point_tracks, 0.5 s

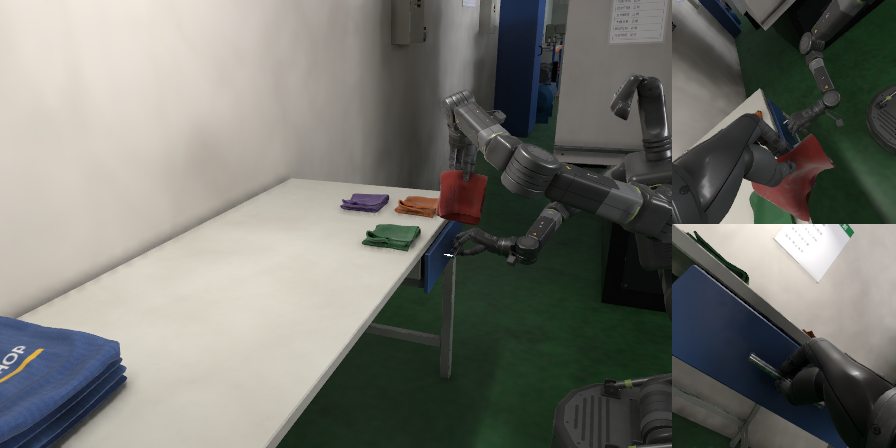R 399 89 1843, -73 45 52, -55 -83 -5, 0, tips 15 41 124, 22 53 126, 5 52 124, -12 55 122, -28 56 109. L 366 -134 1551, -1 97 25, -40 23 -89, 5, tips 15 -31 125, 21 -52 126, 4 -50 127, -13 -48 122, -28 -49 109. Base. Camera 1405, -3 -94 -33
0: (486.8, 234.0, 1.781)
1: (457.0, 252.3, 1.844)
2: (453.7, 247.3, 1.843)
3: (0.015, 0.041, 0.124)
4: (0.022, 0.053, 0.126)
5: (0.005, 0.052, 0.124)
6: (-0.012, 0.055, 0.122)
7: (-0.028, 0.056, 0.109)
10: (469.0, 131.7, 1.521)
11: (465.3, 175.8, 1.540)
12: (467.1, 174.4, 1.562)
13: (0.015, -0.031, 0.125)
14: (0.021, -0.052, 0.126)
15: (0.004, -0.050, 0.127)
16: (-0.013, -0.048, 0.122)
17: (-0.028, -0.049, 0.109)
base: (0.000, 0.000, 0.000)

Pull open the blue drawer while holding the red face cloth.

0: (503.0, 235.3, 1.761)
1: (472.2, 253.9, 1.823)
2: (468.9, 248.7, 1.822)
3: (0.021, 0.079, 0.101)
4: (0.019, 0.028, 0.113)
5: (0.005, 0.044, 0.120)
6: (-0.012, 0.049, 0.119)
7: (-0.027, 0.051, 0.109)
10: (469.6, 131.3, 1.520)
11: (466.0, 175.3, 1.542)
12: (467.3, 174.2, 1.559)
13: (0.021, -0.076, 0.101)
14: (0.018, -0.026, 0.113)
15: (0.005, -0.035, 0.119)
16: (-0.013, -0.047, 0.121)
